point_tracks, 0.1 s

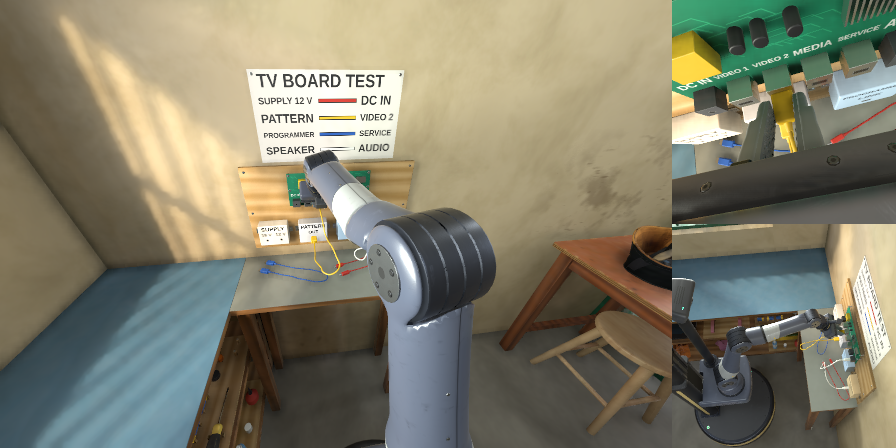R -52 -67 713, -10 25 96, 99 -7 12, 21. Base. Head -8 32. Camera 1358, 0 -85 -53
0: (319.8, 186.8, 0.598)
1: (312.3, 202.4, 0.711)
2: (325.0, 201.7, 0.716)
base: (0.000, 0.000, 0.000)
head: (-0.138, 0.558)

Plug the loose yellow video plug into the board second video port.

0: (320.0, 186.9, 0.596)
1: (310.9, 202.6, 0.709)
2: (326.9, 201.7, 0.715)
